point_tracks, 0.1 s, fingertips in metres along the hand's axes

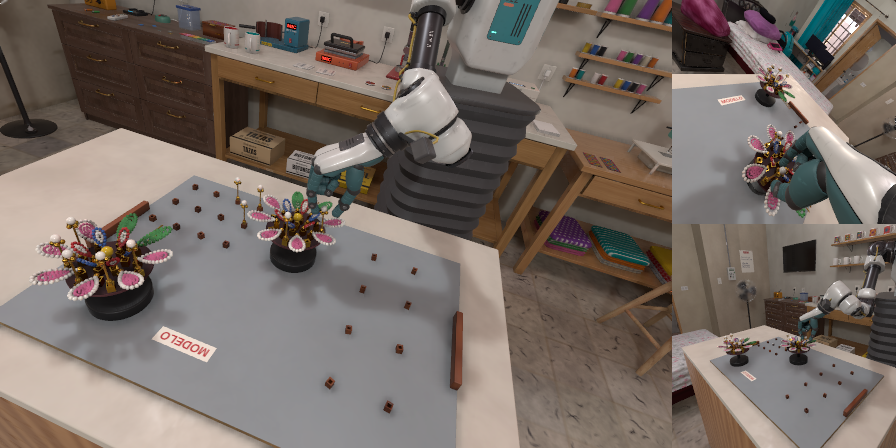R -16 -26 581, -23 78 58, -97 -15 -19, 10, tips 15 29 125, 15 65 126, 6 44 73, -10 41 65, -22 40 58. Base. Camera 475, 16 -78 -60
0: (342.8, 143.3, 0.511)
1: (334.2, 209.0, 0.584)
2: (316.9, 206.2, 0.578)
3 thumb: (0.015, 0.029, 0.125)
4 index: (0.015, 0.065, 0.126)
5 middle: (0.006, 0.044, 0.073)
6 ring: (-0.010, 0.041, 0.065)
7 little: (-0.022, 0.040, 0.058)
base: (0.000, 0.000, 0.000)

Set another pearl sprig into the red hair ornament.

0: (342.6, 138.4, 0.508)
1: (333.9, 205.1, 0.580)
2: (316.6, 202.2, 0.575)
6 ring: (-0.010, 0.040, 0.065)
7 little: (-0.022, 0.039, 0.059)
